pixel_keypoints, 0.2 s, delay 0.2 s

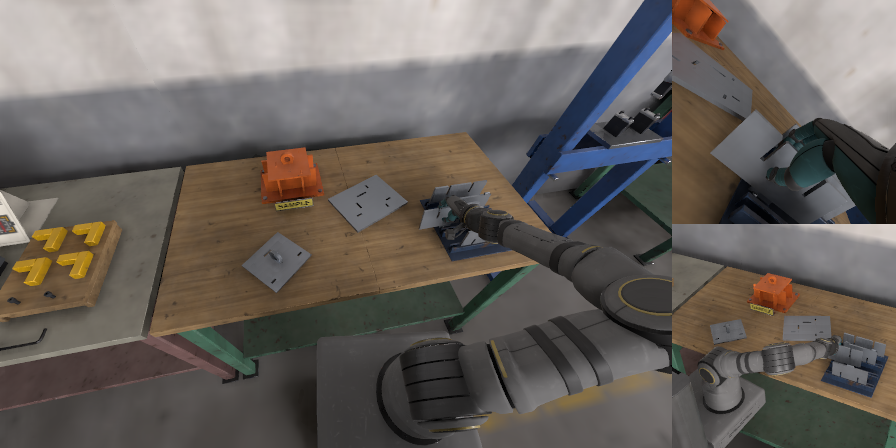R 329 -28 815, -4 34 94, -12 -94 33, 14, tips 13 26 105, 20 53 105, 5 52 105. Base. Camera 696, 0 -61 -79

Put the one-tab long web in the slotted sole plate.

R627460500609495497604476501t500500500i500500500m500500499 B500500500
